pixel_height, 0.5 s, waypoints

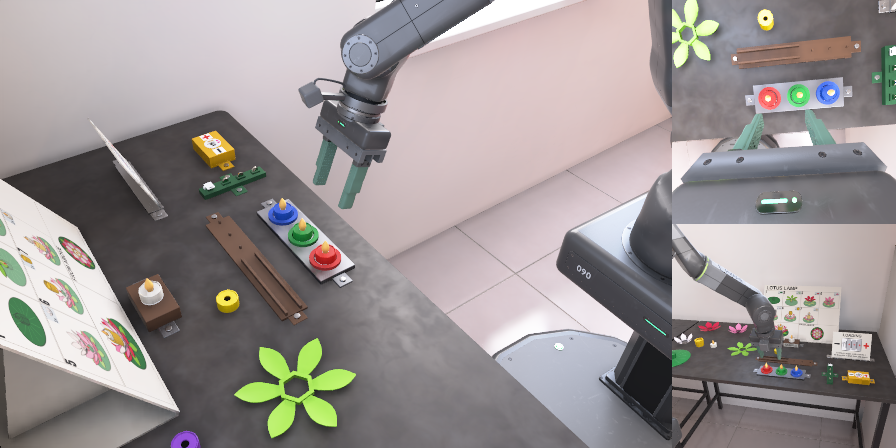R -4 557 730, -29 94 -19, -56 0 83, 60. Camera 668, 0 65 76, 100 0 0

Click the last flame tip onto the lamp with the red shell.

done
